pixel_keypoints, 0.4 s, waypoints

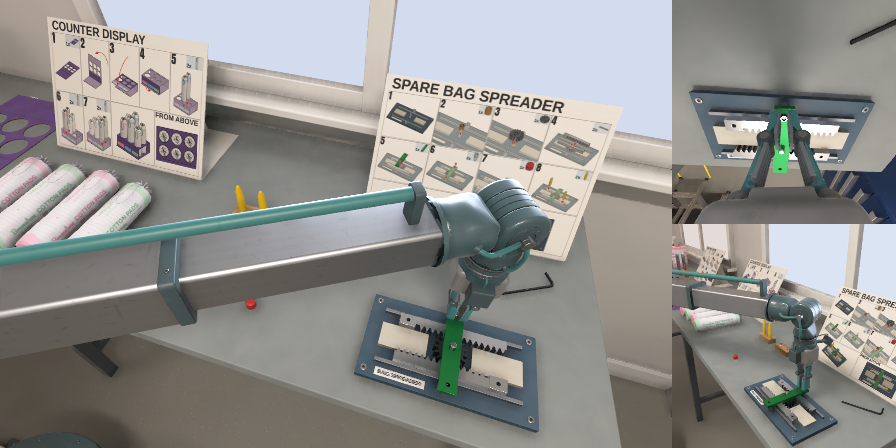R 204 142 626, -2 66 75, 98 16 -12, 8. Base. Camera 617, 2 -66 -75

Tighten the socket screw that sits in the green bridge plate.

R643565500615623502626629498
